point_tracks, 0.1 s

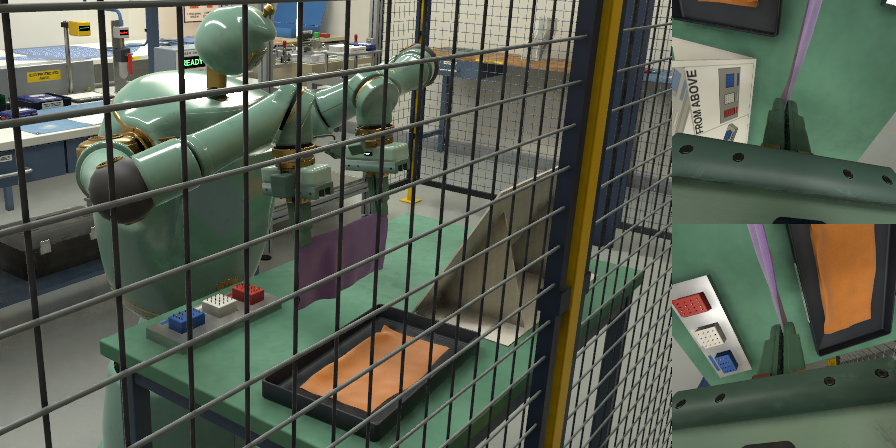R -54 23 1277, 8 96 25, 78 9 -61, 3. L 80 -27 1437, 7 96 25, -78 -10 62, 2. Base. Camera 615, 3 -95 -32
0: (294.4, 164.5, 1.246)
1: (296.1, 236.7, 1.284)
2: (306.7, 238.2, 1.270)
10: (374.7, 142.9, 1.406)
11: (373.8, 207.6, 1.444)
12: (383.8, 208.7, 1.430)
base: (0.000, 0.000, 0.000)

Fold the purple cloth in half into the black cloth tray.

0: (294.8, 174.8, 1.204)
1: (299.1, 250.0, 1.237)
2: (311.5, 250.9, 1.222)
10: (376.3, 150.9, 1.366)
11: (378.4, 218.0, 1.398)
12: (389.8, 218.4, 1.383)
